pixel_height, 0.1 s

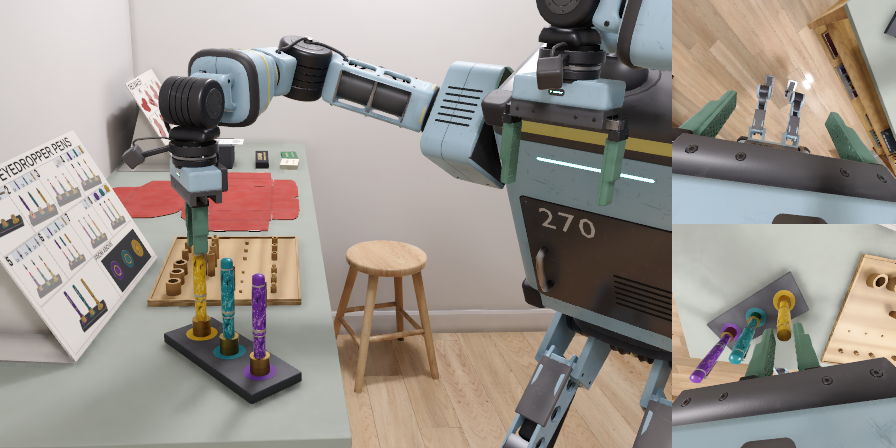R -199 355 948, 0 100 0, -45 0 89, 23. L 259 200 757, 0 100 0, -71 0 71, 110. Base. Camera 526, 1 32 95, 100 -2 0

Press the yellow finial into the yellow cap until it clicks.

R197241172500500500508 L554182326 B500500500
